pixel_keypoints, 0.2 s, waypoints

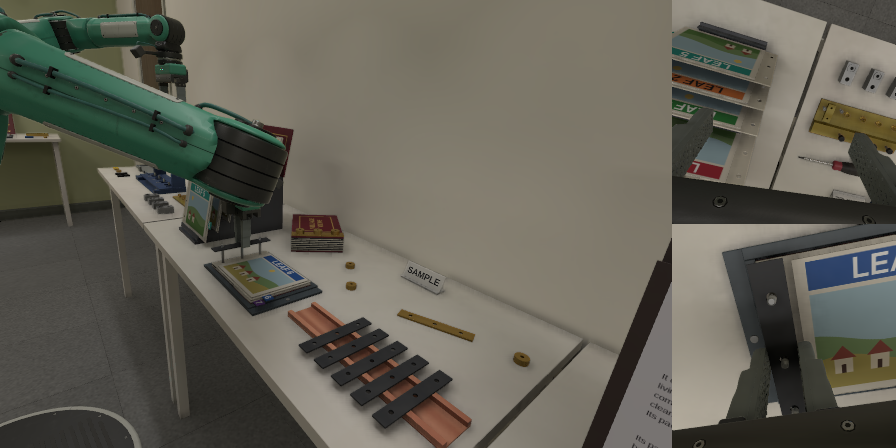R -234 41 890, -6 95 31, 63 28 -73, 23. L -484 -343 1059, -6 95 31, -71 -26 66, 110. Base. Camera 395, 6 -95 -31

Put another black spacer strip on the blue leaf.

R405472509405538500408542519 L334262500 B500500500
